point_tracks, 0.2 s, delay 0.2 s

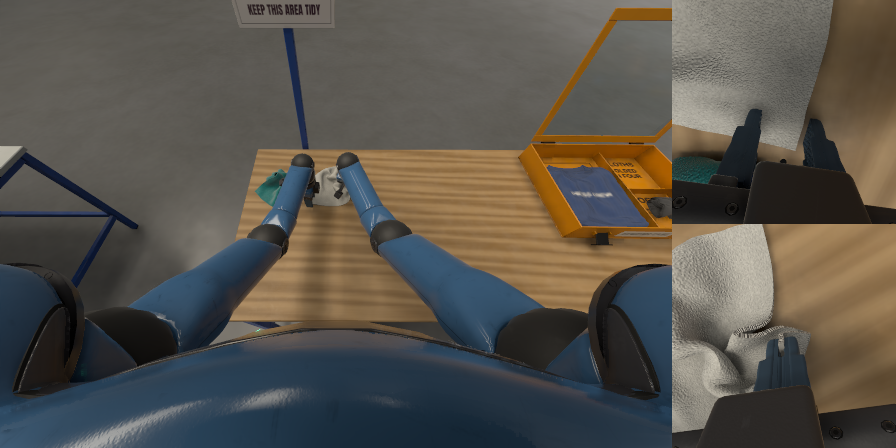R 67 -162 958, 12 16 98, 94 30 -17, 3. L -109 -103 953, 1 43 90, -12 90 -42, 40. Base. Head 0 60. Camera 788, 0 -50 -87
0: (348.8, 174.6, 0.840)
1: (348.1, 184.3, 0.960)
2: (353.2, 185.7, 0.956)
10: (305.8, 182.2, 0.844)
11: (308.2, 205.0, 0.940)
12: (310.6, 192.9, 0.966)
base: (0.000, 0.000, 0.000)
head: (0.001, 1.048)

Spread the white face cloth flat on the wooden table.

0: (348.8, 174.6, 0.841)
1: (348.1, 184.3, 0.961)
2: (353.1, 185.7, 0.957)
10: (306.0, 182.2, 0.849)
11: (308.5, 204.1, 0.946)
12: (310.6, 193.7, 0.968)
head: (0.003, 1.046)
